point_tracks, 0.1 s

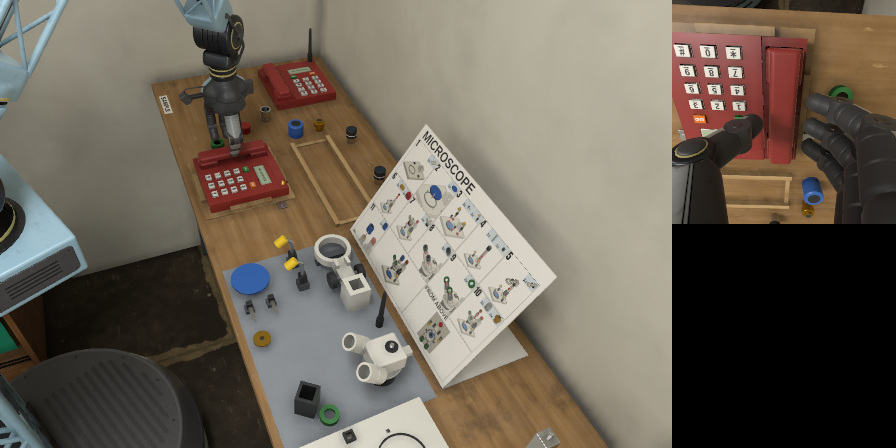R -258 -207 1350, -5 69 72, -38 -69 62, 46, tips 0 -36 176, 30 33 178, 0 33 178, -30 33 178. Base. Camera 933, 5 -69 -72
0: (224.6, 95.6, 1.263)
1: (232.5, 145.9, 1.329)
2: (225.5, 129.9, 1.370)
3: (0.000, -0.036, 0.176)
4: (0.030, 0.033, 0.178)
5: (0.000, 0.033, 0.178)
6: (-0.030, 0.033, 0.178)
base: (0.000, 0.000, 0.000)

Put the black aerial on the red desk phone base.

0: (226.2, 89.2, 1.239)
1: (233.2, 139.7, 1.307)
2: (228.0, 125.6, 1.344)
3: (0.000, -0.030, 0.176)
4: (0.030, 0.028, 0.178)
5: (0.000, 0.027, 0.178)
6: (-0.030, 0.028, 0.178)
